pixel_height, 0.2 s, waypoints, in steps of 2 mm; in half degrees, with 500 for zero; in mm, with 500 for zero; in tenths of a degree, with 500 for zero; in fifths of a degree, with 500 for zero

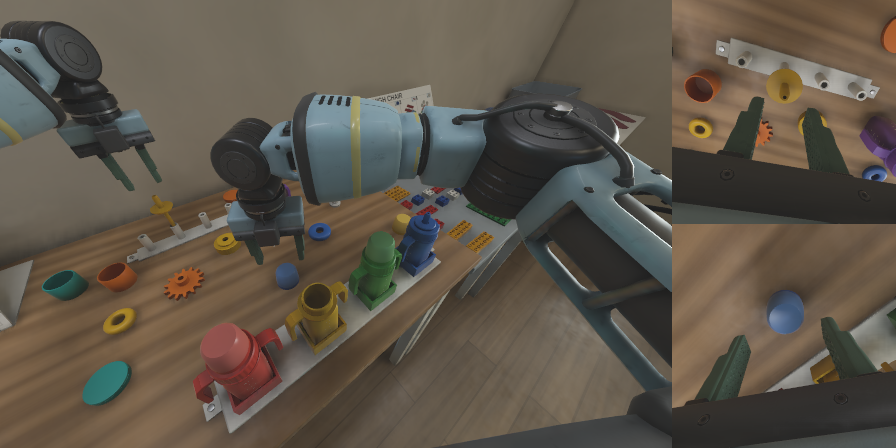R -107 339 274, 1 100 2, 99 -2 13, 68. L -398 249 399, 0 100 0, 77 0 64, 38. Base. Head -7 43. Camera 1287, 0 68 73, 100 0 0

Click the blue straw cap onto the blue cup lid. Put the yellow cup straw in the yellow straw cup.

R281259466500500500500 L141179519 B500500500 E500500
